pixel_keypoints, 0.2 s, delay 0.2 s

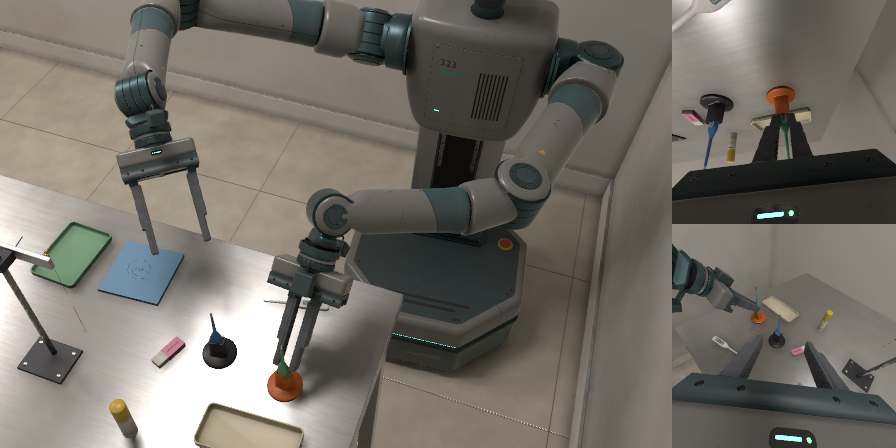R -264 29 1151, 27 96 -3, -94 25 -24, 77. L -81 227 1131, -28 95 13, 92 31 -26, 18. Camera 1081, 1 -65 -76

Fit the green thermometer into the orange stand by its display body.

R326423500 L470605506469715503434695509
